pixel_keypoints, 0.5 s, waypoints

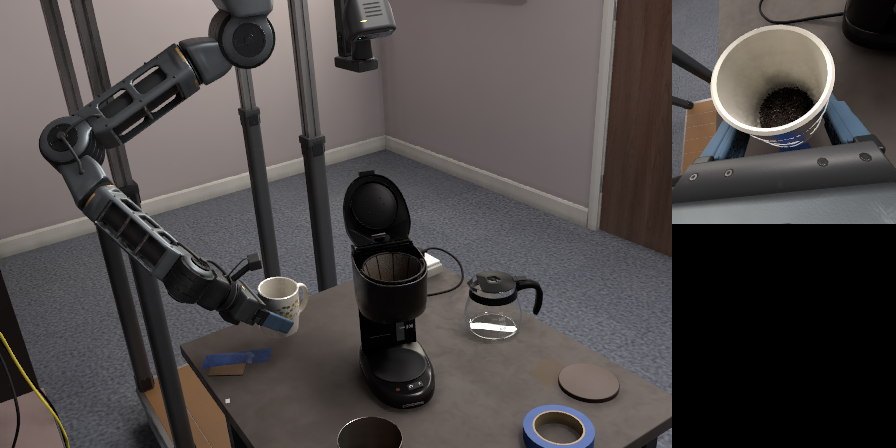R -124 184 1383, 64 37 67, 53 41 -74, 80. Camera 819, -9 -91 -41

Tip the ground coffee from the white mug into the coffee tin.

R397637414441645412449699413
